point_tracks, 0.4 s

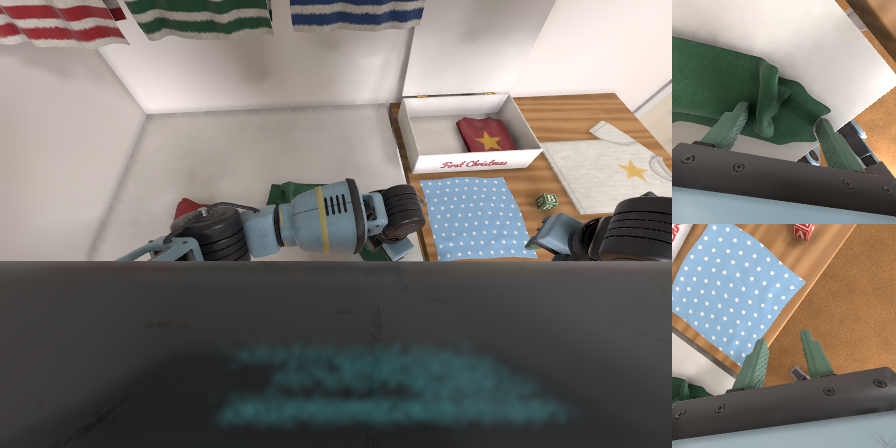R 392 52 483, 22 18 96, 79 54 -29, 40. L 105 60 639, -4 40 92, 52 79 -32, 82. Base. Head 0 62. Camera 728, 0 -47 -88
0: (591.9, 244.3, 0.368)
1: (529.0, 241.9, 0.492)
2: (561.6, 260.3, 0.475)
10: (388.4, 229.0, 0.529)
11: (389.5, 264.8, 0.623)
12: (365.8, 230.9, 0.655)
base: (0.000, 0.000, 0.000)
head: (0.000, 1.081)

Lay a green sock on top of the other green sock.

0: (592.0, 244.1, 0.368)
1: (529.0, 241.8, 0.492)
2: (561.6, 260.2, 0.475)
10: (388.0, 230.1, 0.533)
11: (389.1, 265.4, 0.627)
12: (365.6, 231.6, 0.660)
